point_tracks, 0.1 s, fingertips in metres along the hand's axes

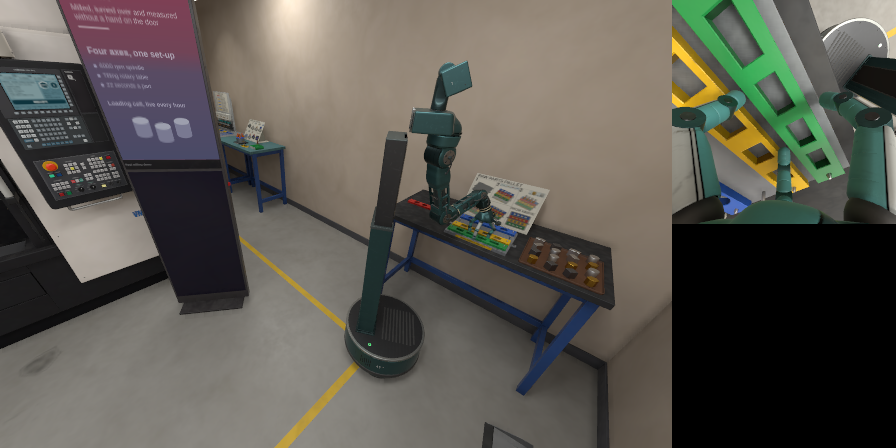R 834 60 1426, -9 88 46, -96 -19 18, 96, tips 0 -58 152, 47 27 153, -49 28 152. Base. Camera 775, 4 -86 -50
0: (484.1, 215.0, 1.371)
1: (487.1, 235.2, 1.416)
2: (465.9, 231.3, 1.437)
3 thumb: (0.000, -0.058, 0.152)
4 index: (0.047, 0.027, 0.153)
5 middle: (-0.049, 0.028, 0.152)
base: (0.000, 0.000, 0.000)

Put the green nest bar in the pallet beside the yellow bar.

0: (484.5, 211.6, 1.370)
1: (487.5, 231.8, 1.417)
2: (466.3, 228.1, 1.436)
3 thumb: (0.000, -0.056, 0.152)
4 index: (0.043, 0.024, 0.153)
5 middle: (-0.046, 0.026, 0.152)
